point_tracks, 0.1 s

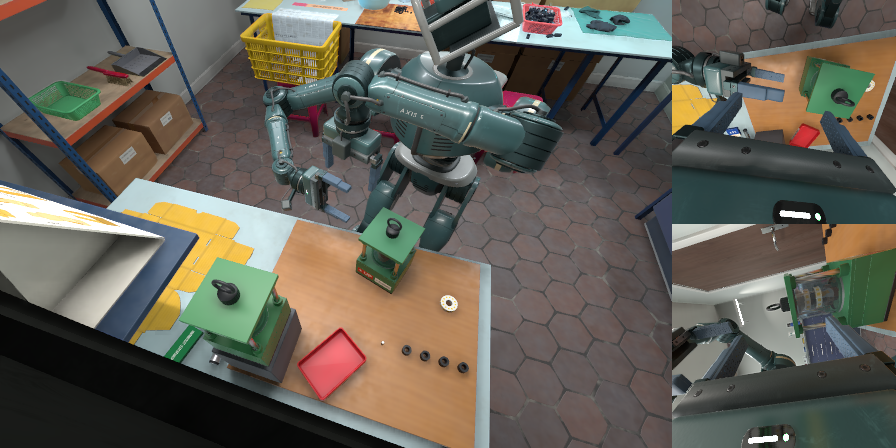R 23 -52 783, 81 46 -35, 1 59 81, 110. L 32 -115 685, 1 59 81, 79 49 -37, 110. Base. Camera 816, -1 -59 -81
0: (307.8, 183.4, 0.825)
1: (344.5, 185.4, 0.730)
2: (343.7, 218.0, 0.835)
10: (351.1, 127.5, 0.588)
11: (373.3, 184.9, 0.661)
12: (326.9, 160.1, 0.709)
base: (0.000, 0.000, 0.000)

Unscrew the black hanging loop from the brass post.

0: (309.7, 185.5, 0.827)
1: (346.4, 193.7, 0.749)
2: (345.6, 215.7, 0.822)
10: (352.2, 128.6, 0.587)
11: (366.3, 182.3, 0.668)
12: (335.0, 164.3, 0.702)
